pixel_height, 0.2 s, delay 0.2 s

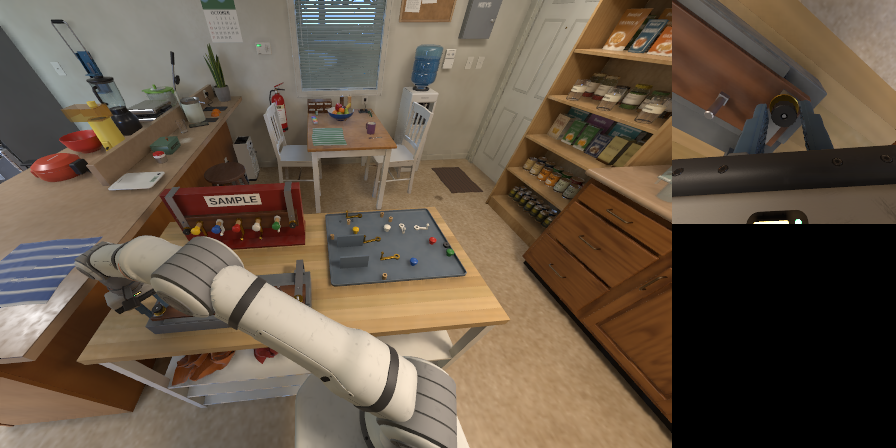R -533 634 320, 0 100 0, -68 0 -73, 32. Base. Camera 731, 0 68 73, 100 0 0

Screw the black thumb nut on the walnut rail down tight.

R156307096500486500500 B500500500
